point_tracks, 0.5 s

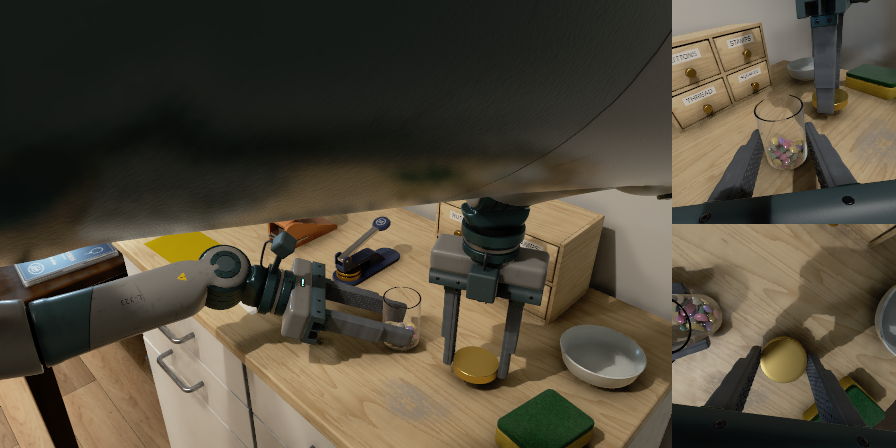R 183 176 713, 2 88 48, 92 17 -36, 59. L 91 141 783, 95 27 16, 2 48 -88, 51. Camera 1371, -3 -88 -48
0: (485.0, 281.6, 0.656)
1: (445.4, 350.3, 0.727)
2: (506.4, 365.9, 0.699)
10: (318.5, 301.2, 0.763)
11: (401.8, 338.0, 0.752)
12: (395.8, 306.2, 0.814)

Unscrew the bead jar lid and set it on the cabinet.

0: (483.7, 294.1, 0.664)
1: (448.7, 361.6, 0.734)
2: (501.3, 375.3, 0.709)
10: (318.6, 301.2, 0.763)
11: (401.4, 335.7, 0.756)
12: (396.3, 308.3, 0.810)
